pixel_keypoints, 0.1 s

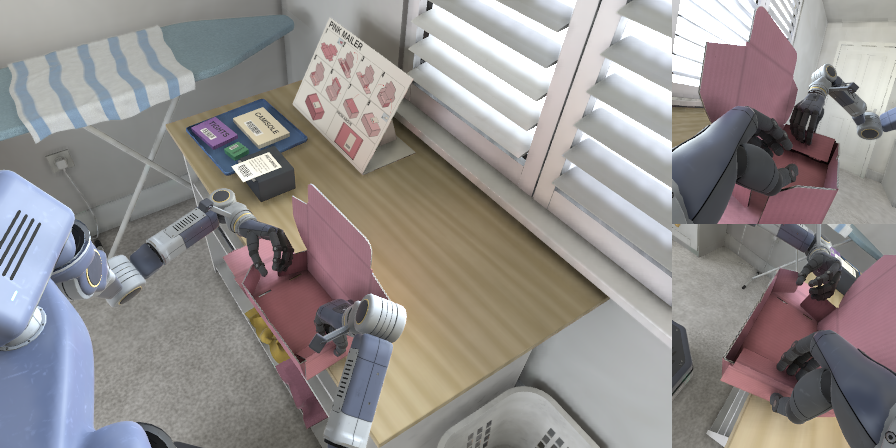R -10 242 1088, -6 73 68, -50 -61 61, 31, tips 13 26 124, 21 70 125, 3 72 124, -12 71 121, -28 71 109. L -148 99 1199, 21 91 -37, -84 36 41, 19, tips 15 -31 124, 21 -65 125, 4 -65 125, -12 -67 122, -24 -71 109. Base. Camera 1773, -1 -69 -72

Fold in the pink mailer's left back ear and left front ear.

R498621500499688502489664499t501503499i500499500m500499500r500499500l500500500 L425492500426569501441560499t500504501i500499500m500500500r500500500l495507500 B500500500
